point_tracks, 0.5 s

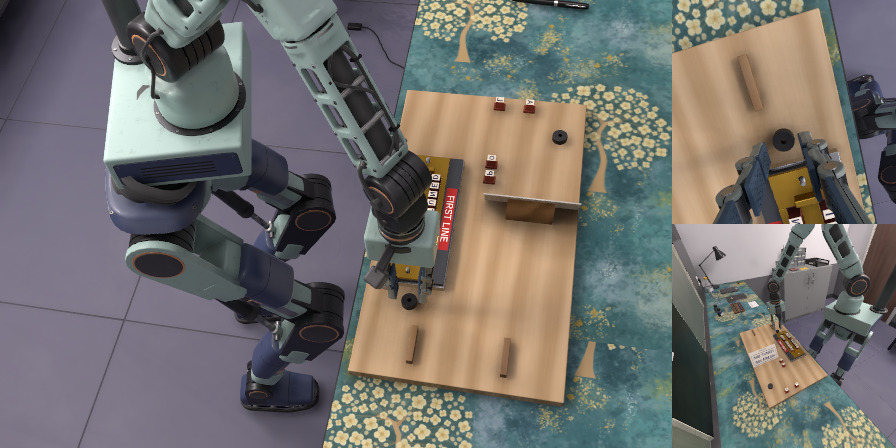R 110 98 1358, 12 53 84, -97 -12 21, 34. Camera 1270, -11 -53 -84
0: (402.9, 246.7, 1.258)
1: (424.5, 289.4, 1.353)
2: (389.6, 284.6, 1.364)

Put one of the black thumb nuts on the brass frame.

0: (402.9, 249.3, 1.264)
1: (424.5, 292.0, 1.358)
2: (389.7, 287.2, 1.370)
